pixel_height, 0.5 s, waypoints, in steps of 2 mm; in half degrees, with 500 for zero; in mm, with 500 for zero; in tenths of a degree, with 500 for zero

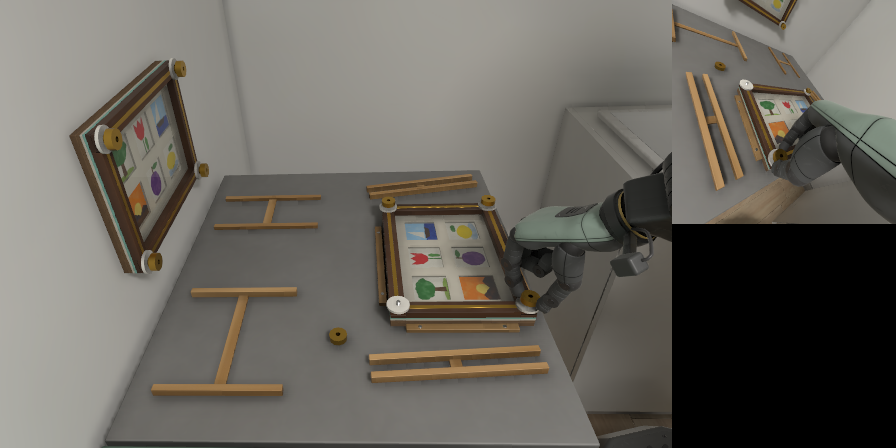R 254 472 479, -2 100 2, -62 -2 79, 8, tips 19 38 149, 21 76 150, 8 54 84, -14 50 75. Base. Camera 1306, -2 58 81, 100 4 0

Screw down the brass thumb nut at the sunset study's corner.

R531292418501500500505t492497500i508503500m500500498r500500499 B500500500
